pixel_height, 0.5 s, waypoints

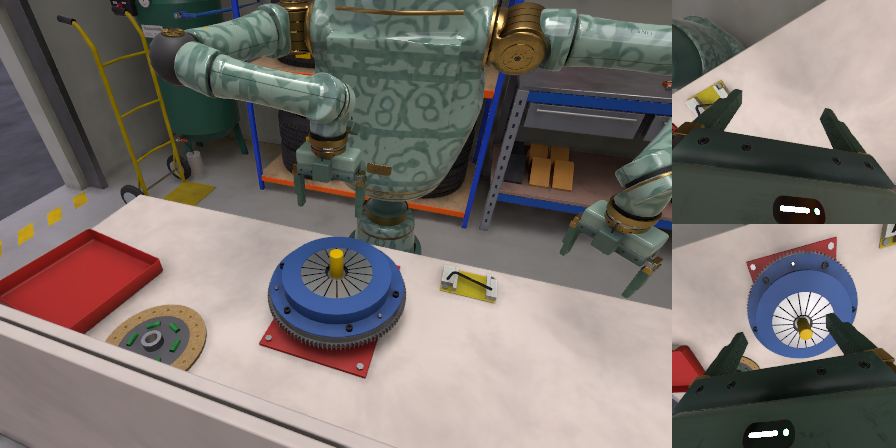R -17 422 623, -1 100 0, 94 0 -33, 110. L 476 487 503, 7 99 11, 52 6 -85, 110. Base. Camera 642, -1 60 80, 100 1 0

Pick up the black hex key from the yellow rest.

R328204220 L532269112502601513500 B500500500
